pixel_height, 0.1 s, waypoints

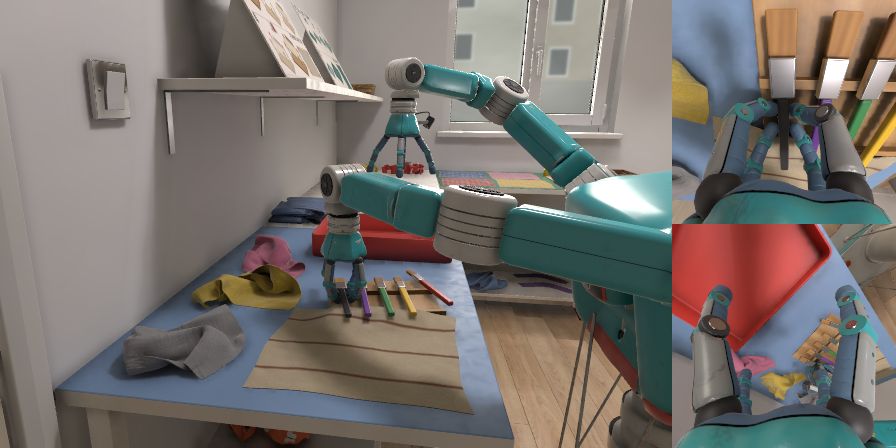R 154 142 1100, 0 100 0, -17 0 -98, 126, tips 0 -73 123, 72 0 123, 0 72 123, -72 0 123. L 15 347 832, 0 100 0, 65 0 76, 20, tips 0 16 124, 18 0 123, 0 -18 123, -17 0 123. Base. Camera 371, 0 24 97, 100 0 0

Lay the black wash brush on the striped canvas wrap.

R400168229 L342293024499499501483t500497500i498500499m500504500r505500499
